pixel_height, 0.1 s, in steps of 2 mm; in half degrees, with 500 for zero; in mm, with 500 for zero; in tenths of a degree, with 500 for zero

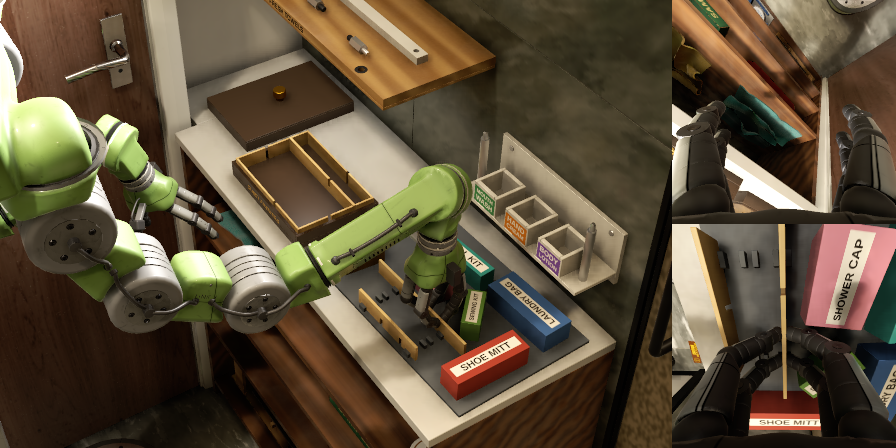R 136 1315 1221, 0 100 0, 83 0 56, 0, tips 18 -7 146, 18 8 146, -18 8 146, -18 -7 146. L -306 1381 1498, 32 93 19, -93 27 24, 126, tips 18 74 147, 18 -74 147, -18 -74 147, -18 74 147. Base. Camera 2152, -1 68 74, 100 1 0

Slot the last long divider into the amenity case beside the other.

R432307423t500517491i500475486m500475486r500524486 L177226385 B500500500
